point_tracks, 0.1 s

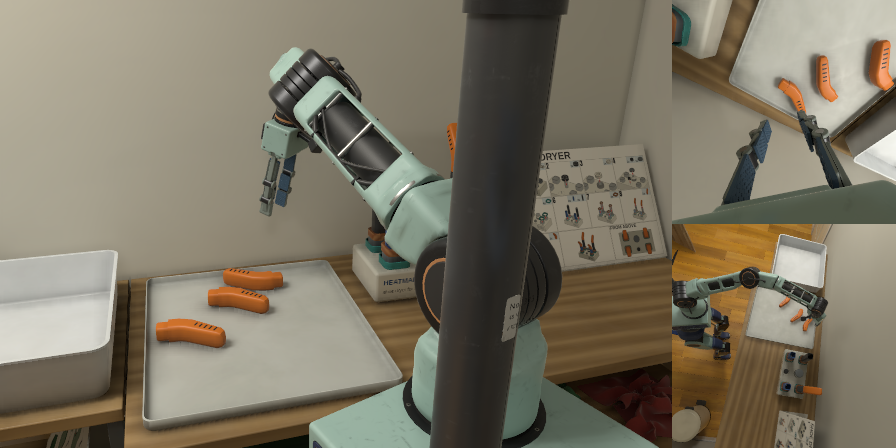R -131 -50 1255, -22 85 48, -44 36 -82, 49. Base. Camera 608, 1 -94 -35
0: (283.6, 148.8, 1.198)
1: (282.0, 194.6, 1.284)
2: (265.1, 205.0, 1.227)
base: (0.000, 0.000, 0.000)

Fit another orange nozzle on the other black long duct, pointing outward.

0: (265.9, 165.2, 1.213)
1: (264.0, 210.6, 1.296)
2: (248.6, 221.3, 1.236)
